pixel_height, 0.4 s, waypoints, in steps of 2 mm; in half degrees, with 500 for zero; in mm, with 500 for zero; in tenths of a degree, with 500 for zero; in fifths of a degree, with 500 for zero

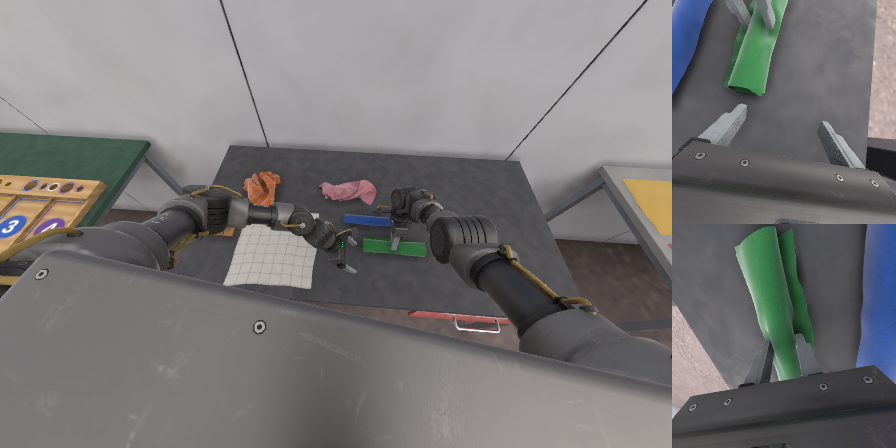R 224 796 372, -4 93 -37, 8 37 92, 31. L 63 779 310, 57 82 -4, -6 0 -100, 100. Base. Head 12 60. Camera 1623, 0 87 50, 100 0 0

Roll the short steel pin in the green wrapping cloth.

R392242413500500500515 L352256422 B500500500
